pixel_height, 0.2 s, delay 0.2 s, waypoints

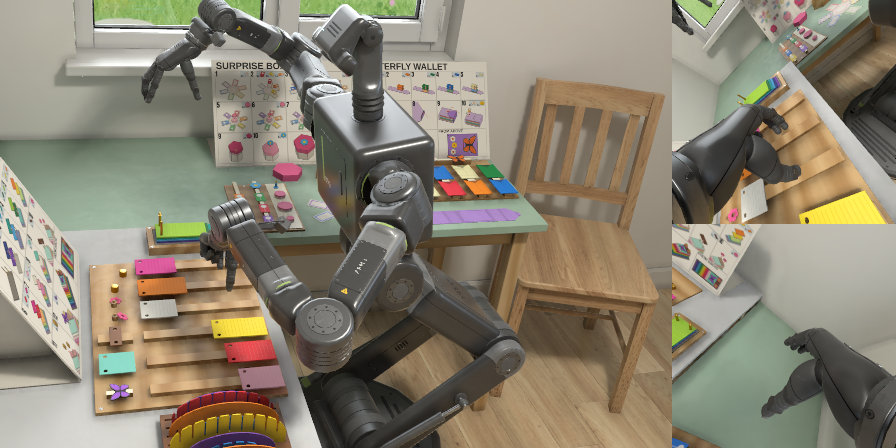R -309 806 1928, 0 100 0, -94 0 -33, 96, tips 15 -12 123, 21 106 124, 4 106 125, -13 107 122, -28 104 102. L -124 997 1479, -1 100 2, 25 2 -97, 61, tips 15 -9 125, 24 -85 125, 7 -85 125, -10 -40 66, -21 -39 60. Base. Camera 1060, 5 50 86, 99 -10 0

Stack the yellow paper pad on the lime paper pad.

R172095255500500500500 L244304051500500499501t500501500i501500500m500499501r500500500l500500500 B500501500
